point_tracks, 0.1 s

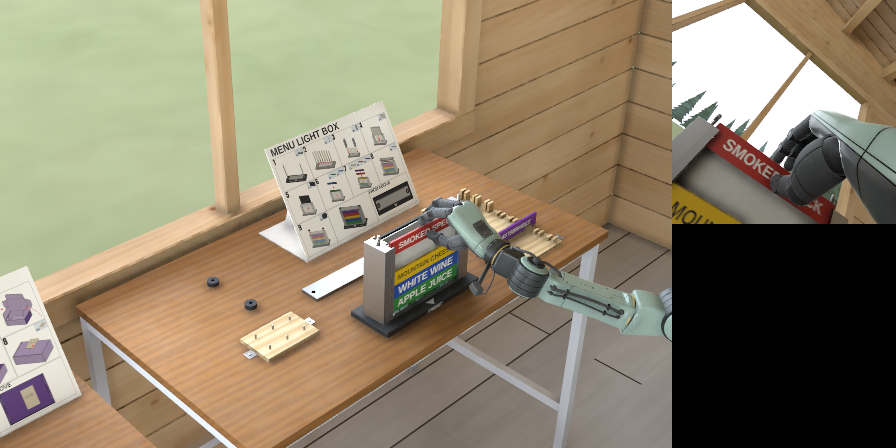R 211 5 2157, -61 1 79, -28 -94 -21, 17, tips 20 37 148, 31 73 151, 8 73 150, -13 48 80. Base. Camera 1344, -1 -85 -52
0: (468.0, 224.7, 2.062)
1: (431.7, 232.9, 2.161)
2: (427.3, 217.5, 2.153)
3: (0.020, 0.037, 0.148)
4: (0.031, 0.073, 0.151)
5: (0.008, 0.073, 0.150)
6: (-0.013, 0.048, 0.080)
base: (0.000, 0.000, 0.000)

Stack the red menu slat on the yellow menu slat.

0: (469.3, 233.5, 2.070)
1: (430.4, 234.6, 2.166)
2: (427.7, 220.0, 2.155)
3: (0.020, 0.038, 0.148)
4: (0.031, 0.072, 0.150)
6: (-0.013, 0.048, 0.079)
